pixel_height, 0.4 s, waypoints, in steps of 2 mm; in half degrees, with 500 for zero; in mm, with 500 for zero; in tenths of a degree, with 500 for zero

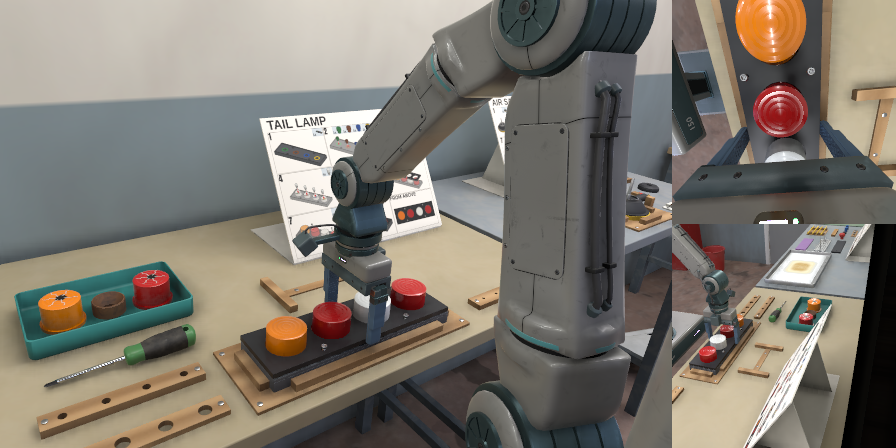R 51 448 679, 0 100 1, -57 0 82, 100. Base. Camera 1351, 2 40 92, 100 -6 0

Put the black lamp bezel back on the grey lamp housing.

R350317451500500500510 B500500500
